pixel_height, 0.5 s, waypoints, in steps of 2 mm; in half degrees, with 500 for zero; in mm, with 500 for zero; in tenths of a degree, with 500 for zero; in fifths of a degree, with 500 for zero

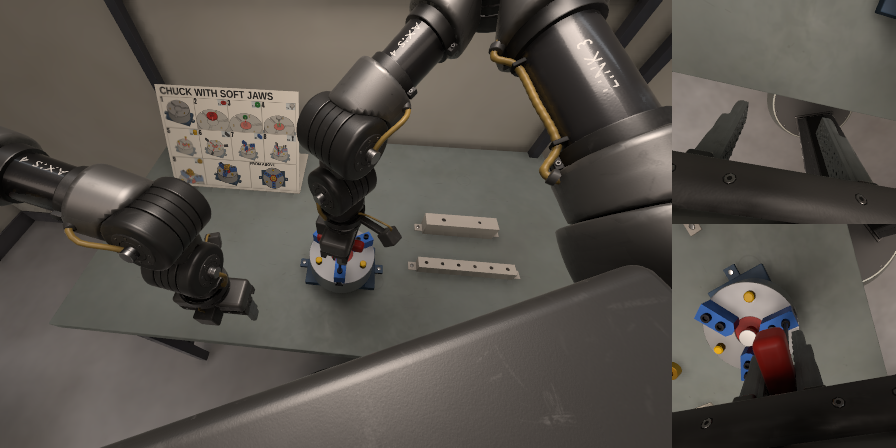R 16 492 263, 4 100 -1, -32 0 -95, 17. L -199 539 162, 0 100 0, 100 0 -9, 69. Base. Head -17 56. Camera 1511, 0 83 57, 100 0 0

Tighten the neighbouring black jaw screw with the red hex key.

R343253510500518500483 L233311487501500500500 B500500500
